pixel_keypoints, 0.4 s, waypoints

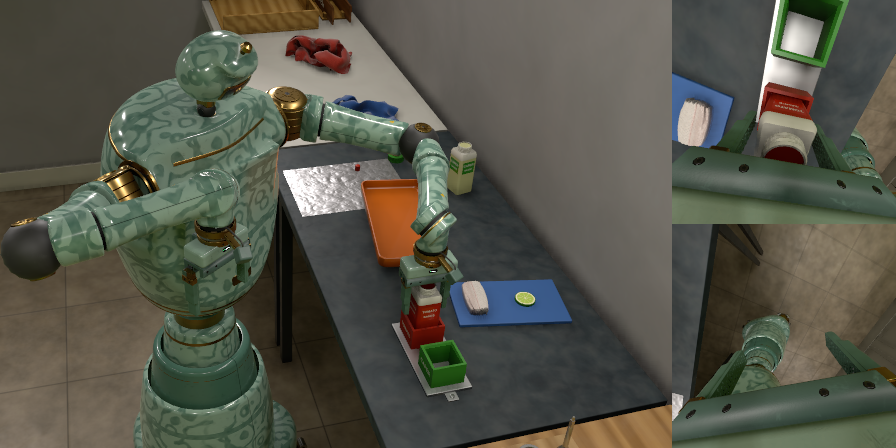R -208 119 1433, -4 82 57, -62 43 -66, 110. L 188 171 1715, -3 83 56, -96 13 -25, 74. Base. Camera 2053, 4 -82 -57

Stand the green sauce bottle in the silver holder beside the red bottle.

R380517500 L595508479 B500500500
